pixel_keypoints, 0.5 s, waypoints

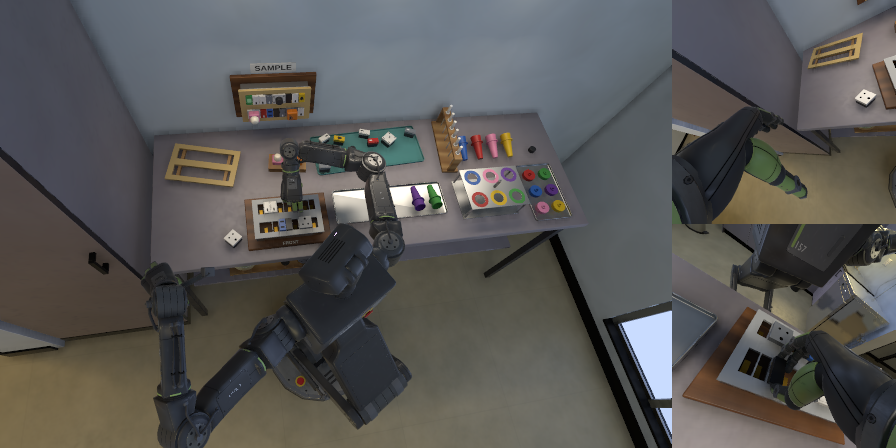R -143 -78 1477, -3 44 90, 7 90 -43, 30, tips 15 23 123, 25 76 125, 5 60 121, -10 43 56, -22 41 51. L -435 165 1060, -11 42 90, 63 73 -26, 96, tips 15 12 123, 21 -106 124, 4 -106 125, -13 -107 122, -28 -104 102. Base. Camera 1377, 11 -42 -90

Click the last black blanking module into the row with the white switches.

R459440491461453495461477489t500487500i500511500m500516503r500499502l501499501 L326568501350614500328564500 B500500500
